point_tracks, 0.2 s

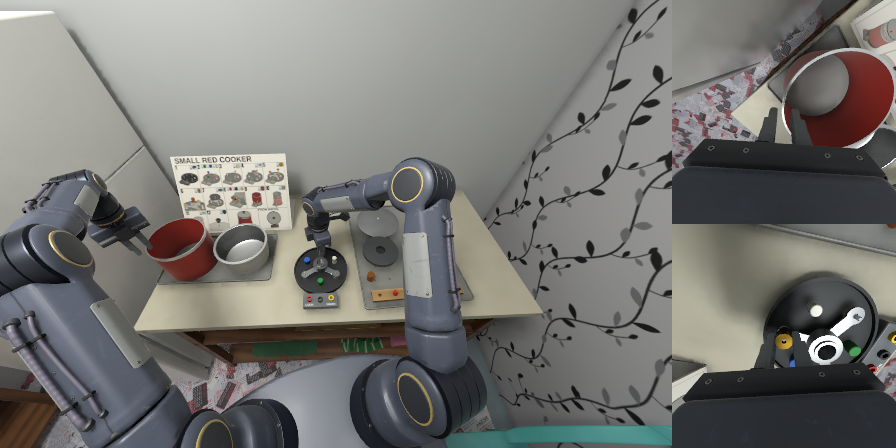R -55 89 800, 0 68 73, 34 69 -64, 22. L -574 71 665, 0 68 73, 67 -54 51, 18. Base. Head -14 47. Camera 1504, 0 -68 -74
0: (317.8, 225.2, 0.712)
1: (317.8, 243.4, 0.814)
2: (321.4, 252.4, 0.787)
10: (112.2, 218.9, 0.577)
11: (148.7, 243.2, 0.675)
12: (134.4, 251.0, 0.655)
base: (0.000, 0.000, 0.000)
head: (-0.251, 0.825)

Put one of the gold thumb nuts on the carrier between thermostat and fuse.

0: (317.8, 225.2, 0.712)
1: (317.2, 241.6, 0.819)
2: (322.0, 253.9, 0.782)
10: (112.2, 218.9, 0.577)
11: (148.7, 243.2, 0.675)
12: (134.4, 251.0, 0.656)
